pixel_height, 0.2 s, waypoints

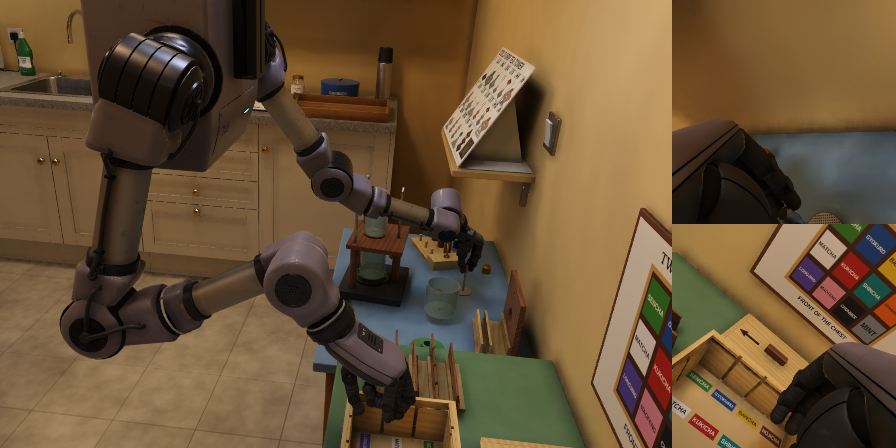R 78 541 615, 2 100 -5, 100 -2 -9, 24, tips 15 27 125, 22 66 125, 5 66 125, -11 40 66, -27 38 60. L 389 714 1372, 0 100 0, -78 0 -63, 11, tips 15 -33 124, 21 -57 126, 5 -60 126, -11 -40 66, -27 -38 60. Base. Camera 792, 2 40 91, 100 -5 0

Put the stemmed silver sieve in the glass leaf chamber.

R373406251500500500499t500500500i500500500m500501500r500500500l500500500 L466266078500500500491t500496500i499505499m500506500r500500500l500499499 B500500500
